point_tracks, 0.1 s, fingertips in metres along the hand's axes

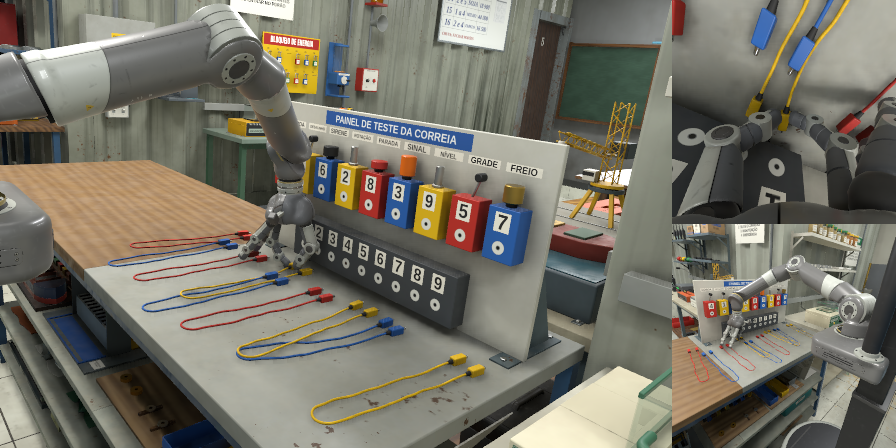R -106 90 1309, 0 94 33, -92 -13 38, 7, tips 0 -15 174, 30 119 162, 0 16 176, -30 119 162. Base. Camera 467, 9 -96 -27
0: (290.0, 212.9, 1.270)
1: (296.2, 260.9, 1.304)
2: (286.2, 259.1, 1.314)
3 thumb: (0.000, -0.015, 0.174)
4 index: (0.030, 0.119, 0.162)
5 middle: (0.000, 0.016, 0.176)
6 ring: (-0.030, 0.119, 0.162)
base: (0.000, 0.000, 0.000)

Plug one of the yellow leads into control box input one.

0: (287.6, 200.9, 1.248)
1: (292.8, 249.5, 1.286)
2: (285.4, 248.2, 1.293)
3 thumb: (0.000, 0.013, 0.159)
4 index: (0.030, 0.111, 0.168)
5 middle: (0.000, -0.027, 0.150)
6 ring: (-0.030, 0.111, 0.168)
base: (0.000, 0.000, 0.001)
